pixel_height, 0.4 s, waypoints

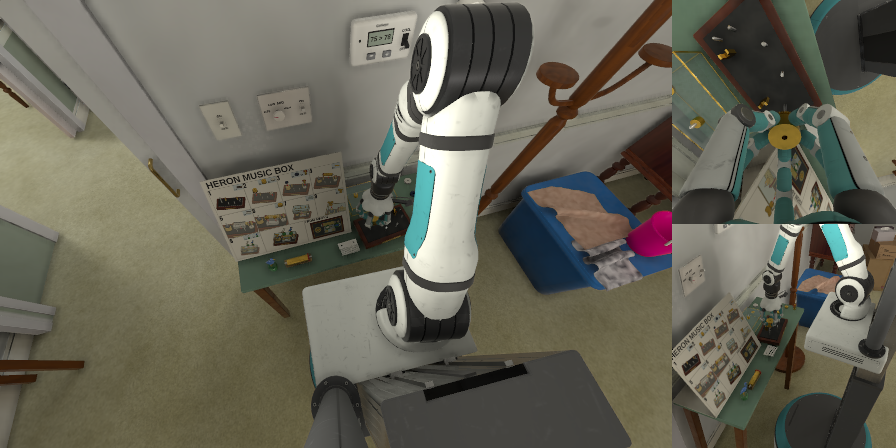R 133 793 454, 0 100 0, -90 0 -44, 33, tips 0 -22 146, 22 -7 146, 15 21 146, -15 21 146, -23 -7 146. Camera 915, 0 88 47, 100 0 0

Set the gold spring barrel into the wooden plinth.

R372218111500500500485t500515492i485505492m488483490r511484491l516506492
